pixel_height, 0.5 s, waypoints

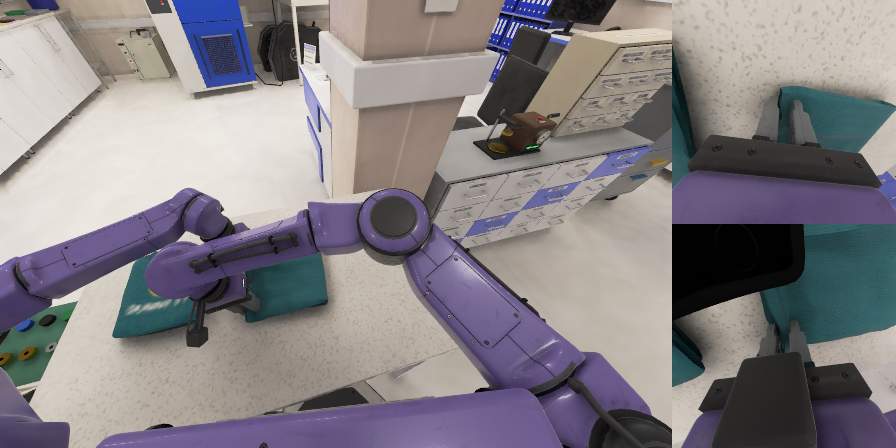R -201 522 190, 23 97 6, 95 -23 22, 19. L -229 522 314, 22 97 6, 95 -23 22, 19. Base. Head -5 50. Camera 540, 0 76 64, 100 0 0

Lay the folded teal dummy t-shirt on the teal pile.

R251305016500500500491 L252259015500500499491 B500500500 E499500
